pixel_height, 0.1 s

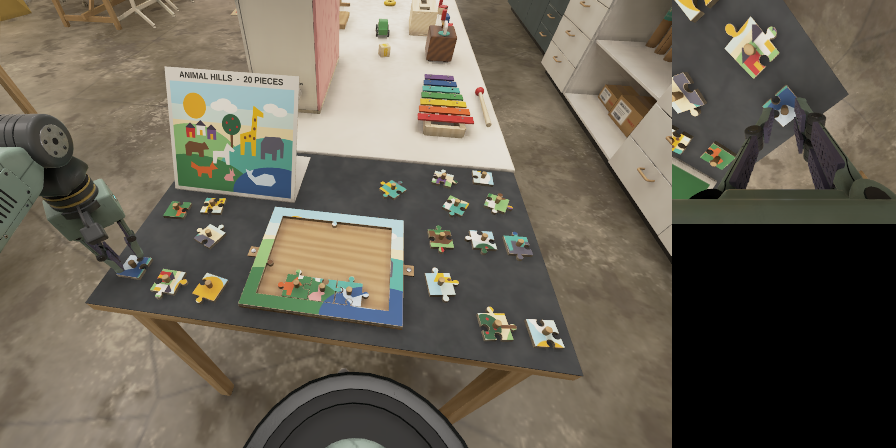R -396 481 343, 0 100 0, -78 0 -63, 26. Base. Camera 529, 0 75 66, 100 0 0

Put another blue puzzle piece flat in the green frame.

R128257034500500500500 B500500500
